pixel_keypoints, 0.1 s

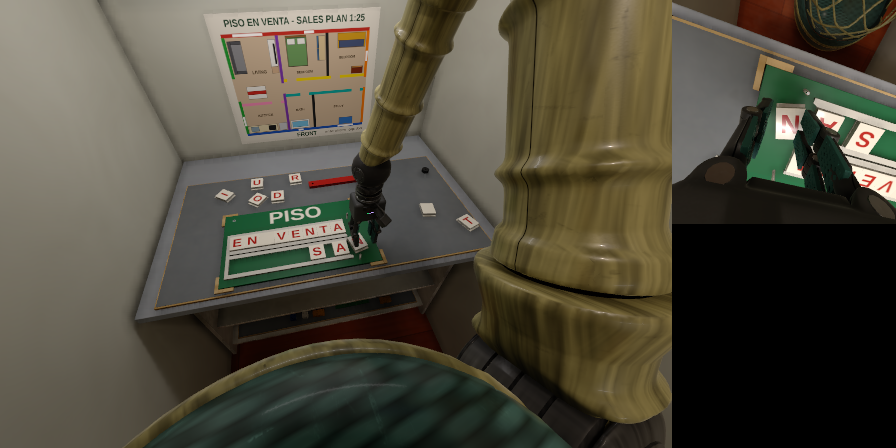R 80 31 747, 1 67 74, -97 17 -14, 40. Head -25 48. Camera 648, 0 -67 -74

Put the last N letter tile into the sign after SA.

R528467502534508505516516499
